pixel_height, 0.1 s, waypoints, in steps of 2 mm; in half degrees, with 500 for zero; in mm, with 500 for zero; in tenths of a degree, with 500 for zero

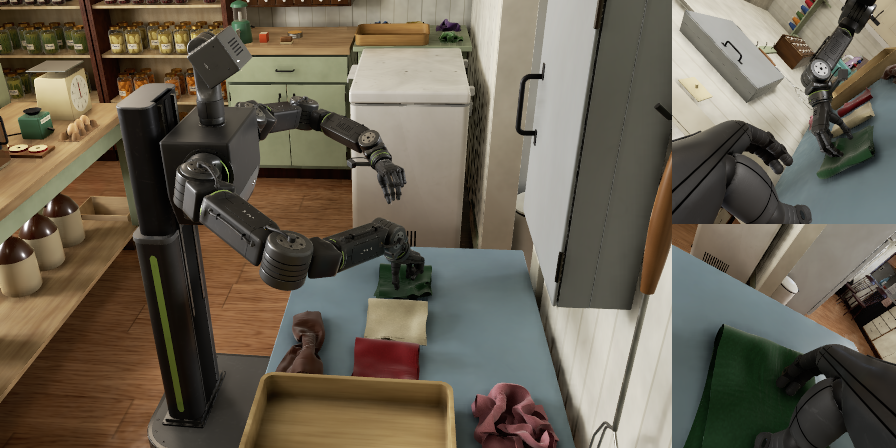R 144 896 1370, 0 100 -1, 63 0 78, 46, tips 13 10 104, 20 68 105, 5 69 105, -8 34 55, -18 33 50. L 132 789 1621, 18 82 -54, -27 57 77, 40, tips 13 -13 105, 20 -65 105, 5 -66 106, -8 -34 56, -18 -33 50. Base. Camera 1675, -1 47 88, 100 3 0

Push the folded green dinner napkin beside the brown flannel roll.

R403282386500501500501t500500500i500500500m500500500r500500500l500499499 L391197443500500501500t500500500i500500500m501500500r500500500l501500500 B500500500
